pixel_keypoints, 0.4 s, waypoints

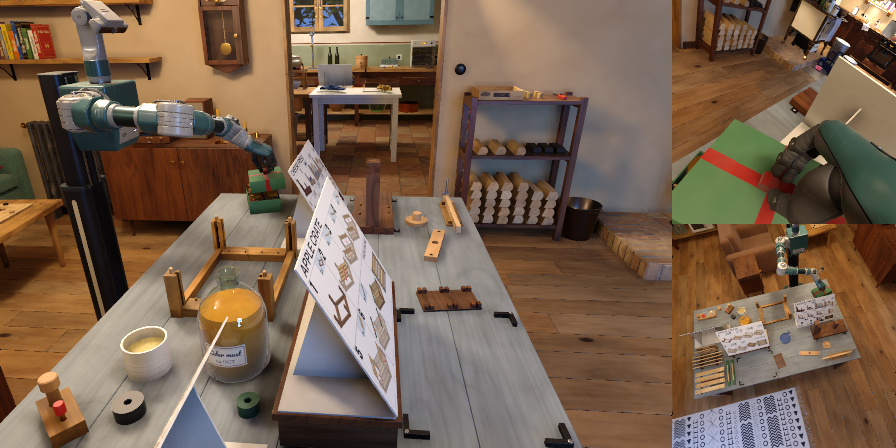R -276 -214 1739, 5 80 59, 96 -19 19, 11, tips 15 32 124, 23 59 125, 6 58 125, -10 42 56, -22 42 51. Base. Camera 656, -1 -92 -40

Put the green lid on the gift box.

R424377501427419502432418501t501516495i499491497m500492496r500501499l501499501 B500500500
